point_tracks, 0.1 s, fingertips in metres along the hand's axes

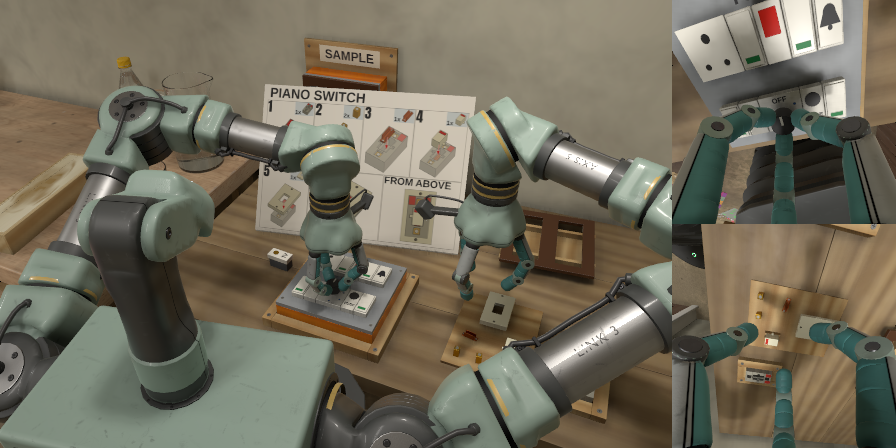R 217 81 834, 4 80 59, 69 -45 56, 56, tips 0 -36 146, 31 18 147, -31 18 146. L -5 96 919, 3 80 60, 99 8 -15, 16, tips 0 16 146, 15 -8 145, -13 -7 146. Base. Camera 707, -4 -80 -59
0: (490.1, 211.8, 0.763)
1: (466.1, 290.8, 0.812)
2: (494.1, 265.0, 0.855)
3 thumb: (0.000, -0.036, 0.146)
4 index: (0.031, 0.018, 0.147)
5 middle: (-0.031, 0.018, 0.146)
10: (329.7, 223.1, 0.847)
11: (342.7, 282.7, 0.916)
12: (321.2, 280.5, 0.921)
13 thumb: (0.000, 0.016, 0.146)
14 index: (0.015, -0.008, 0.145)
15 middle: (-0.013, -0.007, 0.146)
base: (0.000, 0.000, 0.000)

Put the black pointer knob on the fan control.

0: (489.9, 211.7, 0.763)
1: (466.0, 290.7, 0.813)
2: (494.0, 264.9, 0.855)
4 index: (0.031, 0.018, 0.146)
5 middle: (-0.032, 0.017, 0.146)
10: (329.6, 225.6, 0.850)
11: (342.1, 284.7, 0.920)
12: (321.8, 282.7, 0.925)
13 thumb: (0.000, -0.009, 0.131)
14 index: (-0.014, 0.009, 0.123)
15 middle: (0.016, 0.011, 0.123)
